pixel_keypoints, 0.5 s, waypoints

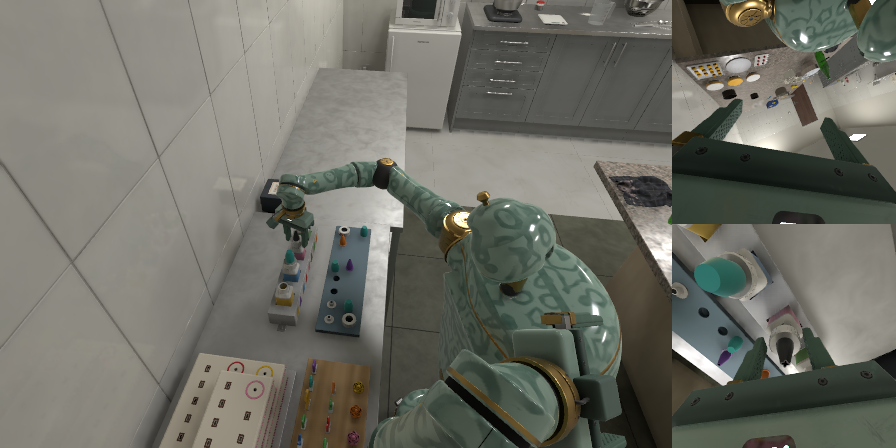R -125 50 1250, 0 72 69, -87 -34 35, 51. L 281 166 419, 81 11 58, -4 -97 24, 110. Base. Camera 1846, 0 -72 -69

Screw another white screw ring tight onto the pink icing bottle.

R457481502467527505453518499 L704753500 B500500500
